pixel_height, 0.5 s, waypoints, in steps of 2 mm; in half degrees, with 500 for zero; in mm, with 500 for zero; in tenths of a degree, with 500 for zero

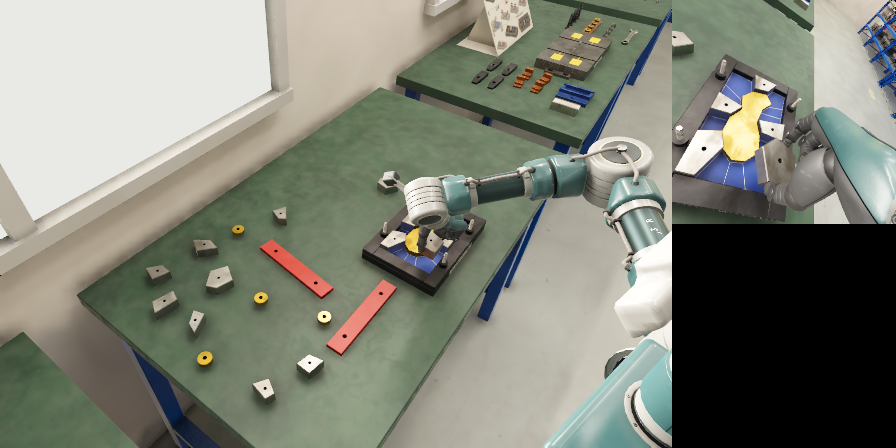R 231 752 740, -6 100 6, 75 1 66, 30, tips 15 15 124, 16 76 126, 6 45 63, -10 42 56, -22 41 51. Base. Camera 1696, 2 69 72, 100 -2 0

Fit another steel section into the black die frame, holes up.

R428250454500500499485t502525495i503474494m500500500r500500500l501499500 B500499500
